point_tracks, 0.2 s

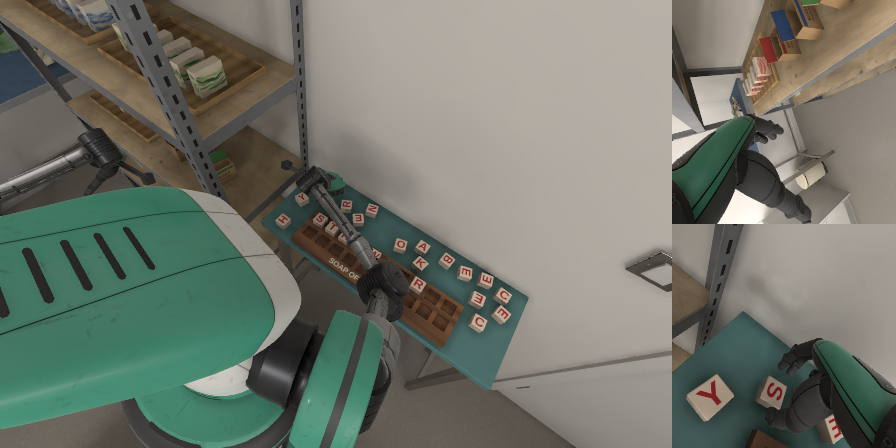R -32 -96 1032, -6 51 86, 57 -69 45, 52, tips 15 13 125, 24 81 126, 6 80 125, -10 40 66, -22 39 59. L -619 -120 808, -72 52 46, 2 68 -73, 96, tips 15 12 123, 21 -106 124, 4 -106 125, -13 -107 122, -28 -104 102. Base. Camera 879, 5 -52 -85
0: (326.9, 171.0, 0.929)
1: (319.2, 201.5, 1.016)
2: (331.7, 187.5, 1.048)
3: (0.015, 0.013, 0.125)
4: (0.024, 0.081, 0.126)
5: (0.006, 0.080, 0.125)
6: (-0.010, 0.040, 0.066)
7: (-0.022, 0.039, 0.059)
10: (118.4, 148.9, 0.753)
11: (87.8, 190.7, 0.766)
12: (111.4, 165.4, 0.851)
13: (0.015, 0.012, 0.123)
14: (0.021, -0.106, 0.124)
15: (0.004, -0.106, 0.125)
16: (-0.013, -0.107, 0.122)
17: (-0.028, -0.104, 0.102)
base: (0.000, 0.000, 0.000)

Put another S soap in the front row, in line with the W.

0: (326.8, 171.9, 0.932)
1: (319.3, 202.0, 1.019)
2: (331.4, 188.4, 1.051)
3: (0.015, 0.016, 0.125)
4: (0.024, 0.078, 0.126)
5: (0.006, 0.078, 0.125)
7: (-0.021, 0.039, 0.059)
10: (118.4, 148.9, 0.753)
11: (87.8, 190.7, 0.766)
12: (111.4, 165.4, 0.850)
